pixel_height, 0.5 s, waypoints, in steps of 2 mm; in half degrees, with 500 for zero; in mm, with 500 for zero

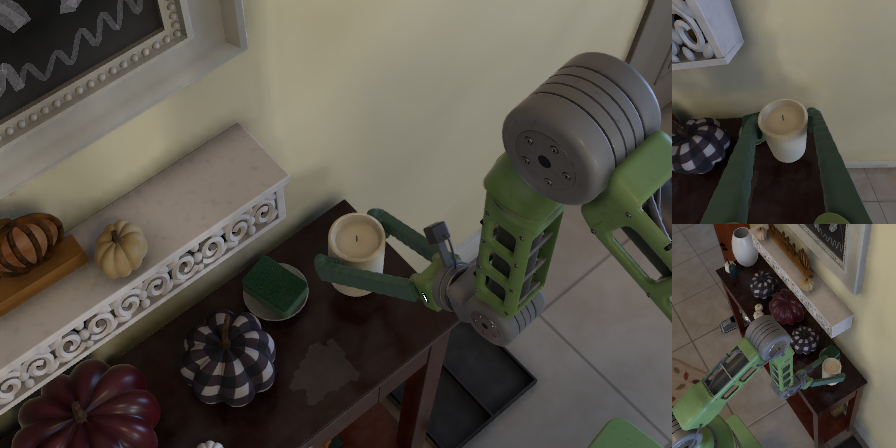R 17 1229 700, -59 54 60, 71 0 70, 93. Camera 2125, -1 86 51, 100 1 0

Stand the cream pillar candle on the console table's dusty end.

R352259422500500499477
